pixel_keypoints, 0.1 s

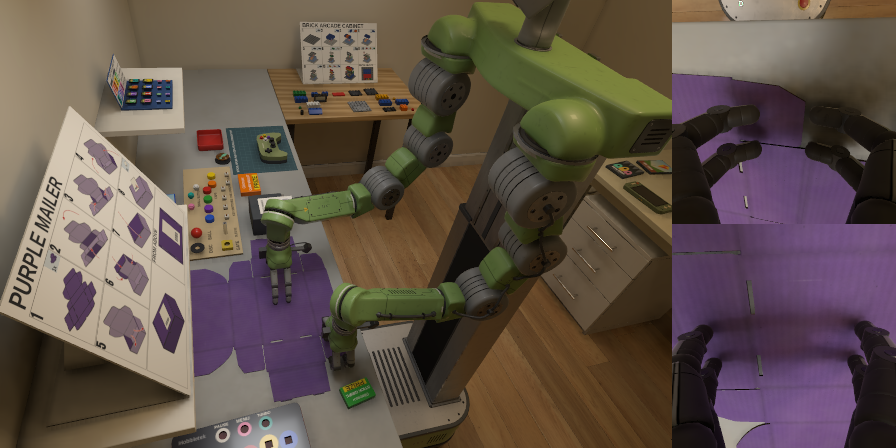R -169 160 1224, -11 72 68, 24 68 -69, 126, tips 18 -74 147, 18 74 147, -18 74 147, -18 -74 147. L -2 325 1091, -14 61 78, 23 79 -58, 40, tips 18 28 131, 18 -28 130, -18 -28 130, -18 28 130. Base. Camera 1767, 11 -73 -68

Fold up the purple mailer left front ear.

R441544508t500500500i500500500m500500500r500500500 L504657506500704504495667508t500500499i500500500m500500500r500500500 B500500500
